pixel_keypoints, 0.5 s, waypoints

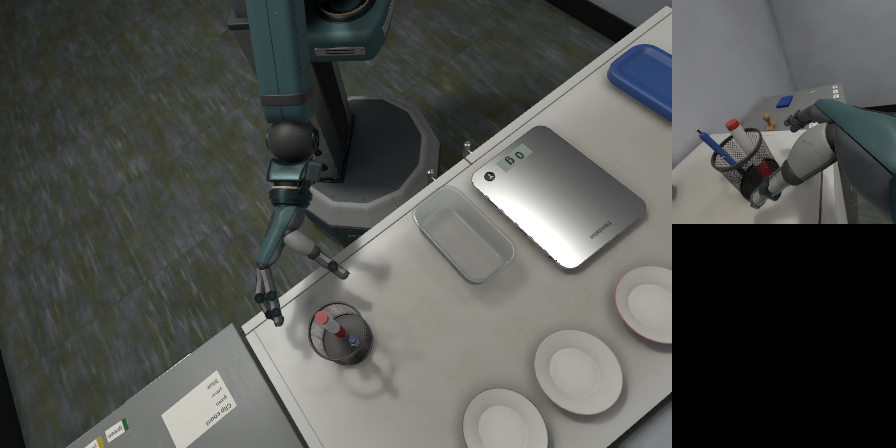R -40 107 616, 57 82 8, -82 57 -6, 96, tips 15 -12 123, 21 106 124, 4 106 125. Camera 671, -20 -39 -90

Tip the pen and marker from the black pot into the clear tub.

R452562503528621505473689502t500514503i500491502m500492500
